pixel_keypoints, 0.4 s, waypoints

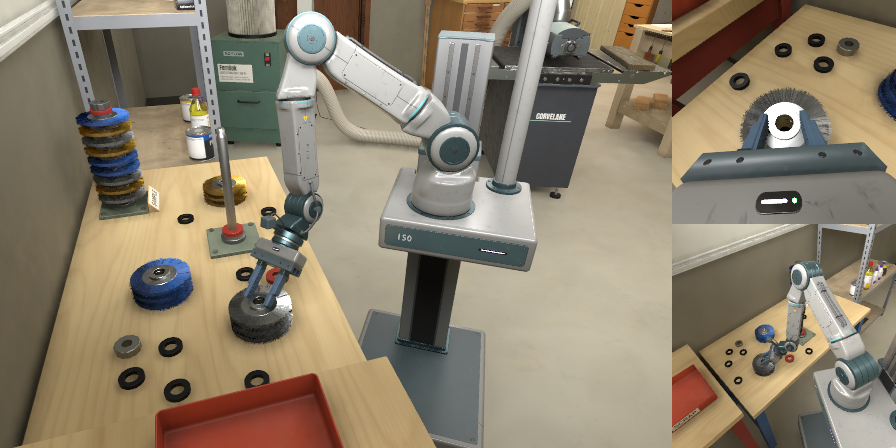R -166 157 1009, -42 88 -22, -85 -29 45, 44. Base. Camera 730, 1 -85 -52

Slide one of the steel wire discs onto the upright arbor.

R444509506430589508410577503 B500500500
